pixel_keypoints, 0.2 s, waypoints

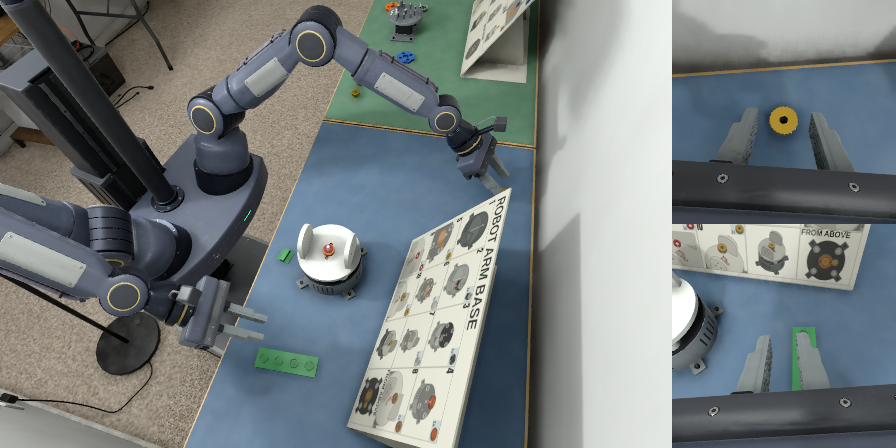R -140 185 703, 84 37 41, -11 84 -53, 22. L 389 -100 935, 70 62 37, -44 77 -45, 46. Base. Camera 813, -9 -54 -84

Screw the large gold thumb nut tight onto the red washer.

R356625500 L636395513660461513667431513
